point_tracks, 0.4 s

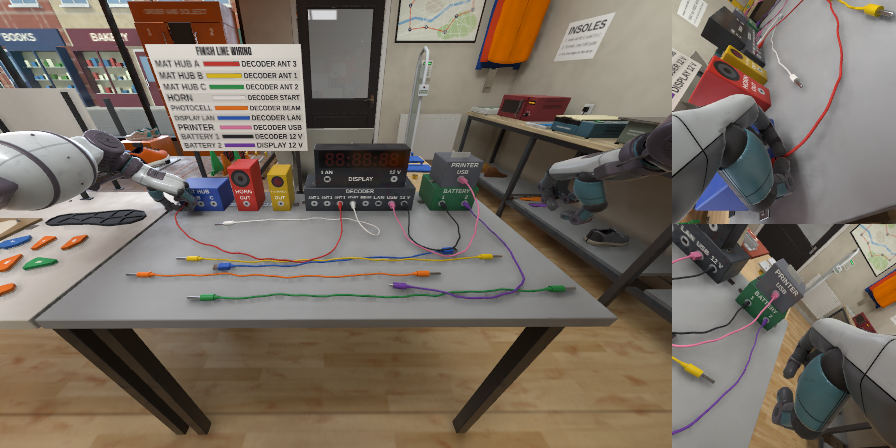R 500 -23 501, 25 75 61, 0 -63 78, 5, tips 24 40 134, 26 76 135, 9 54 93. L -519 -49 769, -1 64 77, -99 10 -9, 0, tips 25 -47 132, 28 -67 135, 9 -54 79. Base. Head 0 33. Camera 399, 0 -84 -54
0: (580.7, 163.5, 0.428)
1: (563.1, 216.0, 0.491)
2: (554.3, 209.3, 0.510)
3: (0.024, 0.040, 0.134)
4: (0.026, 0.076, 0.135)
5: (0.009, 0.054, 0.093)
10: (163.6, 181.4, 0.677)
11: (180.9, 209.0, 0.768)
12: (187.0, 208.4, 0.770)
13: (0.025, -0.047, 0.132)
14: (0.028, -0.067, 0.135)
15: (0.009, -0.054, 0.079)
base: (0.000, 0.000, 0.000)
head: (0.000, 0.577)

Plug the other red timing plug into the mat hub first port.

0: (578.5, 164.0, 0.431)
1: (561.4, 216.1, 0.494)
2: (552.7, 209.5, 0.514)
3: (0.024, 0.039, 0.134)
5: (0.009, 0.054, 0.094)
10: (163.5, 181.1, 0.678)
11: (180.7, 208.7, 0.769)
12: (186.9, 208.2, 0.771)
13: (0.027, -0.063, 0.123)
14: (0.031, -0.051, 0.125)
15: (0.009, -0.056, 0.079)
base: (0.000, 0.000, -0.001)
